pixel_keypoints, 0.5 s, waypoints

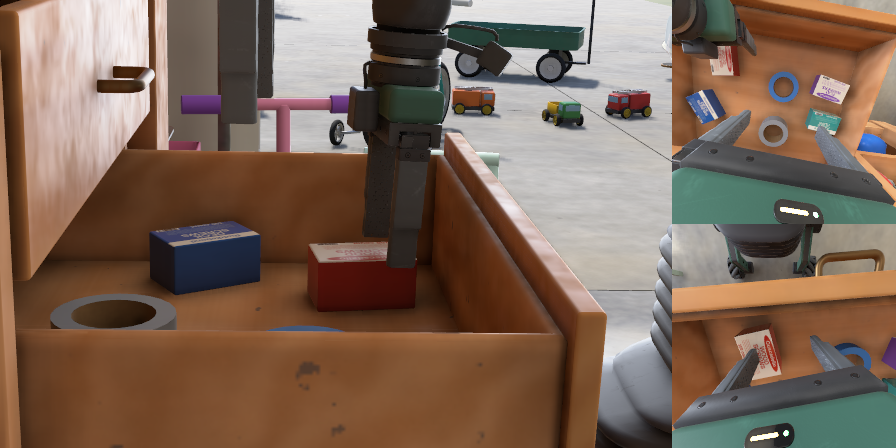R 48 13 1027, -8 97 25, 19 26 -95, 88. L -65 -98 840, -2 96 26, -4 26 -96, 110. Camera 357, 3 -96 -26

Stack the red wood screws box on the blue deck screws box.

R537313535517478533539523536 L413101500402325500422286500
